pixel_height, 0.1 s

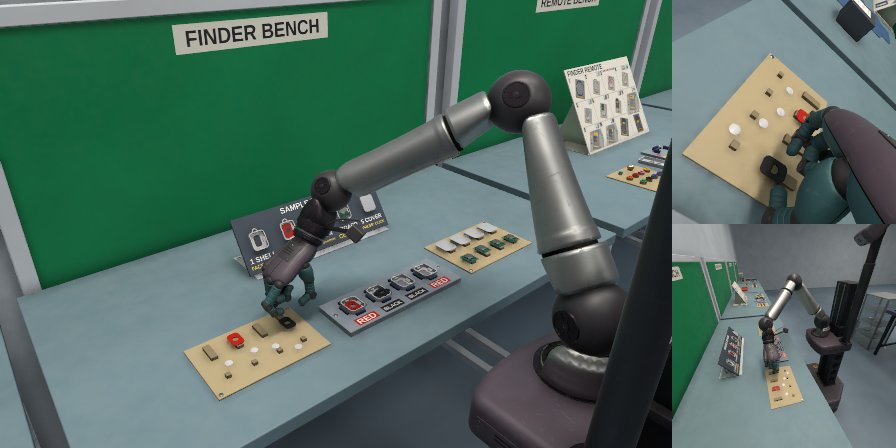R -91 591 799, 0 100 0, -77 0 -63, 20, tips 17 23 107, 17 71 107, 6 43 74, -10 40 66, -21 39 60. Base. Camera 625, -1 46 89, 100 1 0

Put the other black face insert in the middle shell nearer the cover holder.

R283319021500500500501t500500500i500500500m500500500r500500500l500500500
